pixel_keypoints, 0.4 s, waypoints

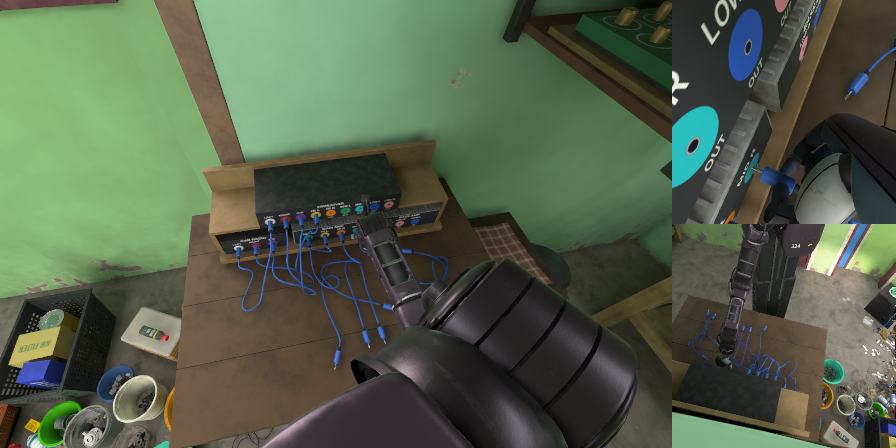R 59 42 843, -58 12 81, 81 22 54, 1, tips 15 31 90, 15 50 92, 6 38 53, -8 36 47, -18 35 43. Base. Head -41 54. Camera 745, 0 -59 -81

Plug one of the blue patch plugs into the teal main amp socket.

R548516506517513510521514505t505523483i506478482m500499500r500500500l501499501 E500500
